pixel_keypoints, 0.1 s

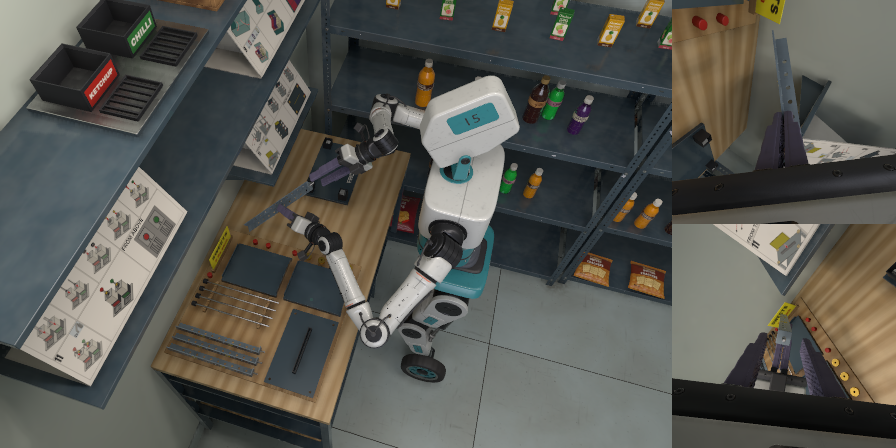R -54 -145 1741, -78 40 48, 58 19 79, 50. L -182 -50 1825, -64 -43 64, -60 -25 -76, 3. Base. Camera 1727, -1 -55 -83

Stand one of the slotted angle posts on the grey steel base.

R512408499476428500489437499 L467499500444475502447477497
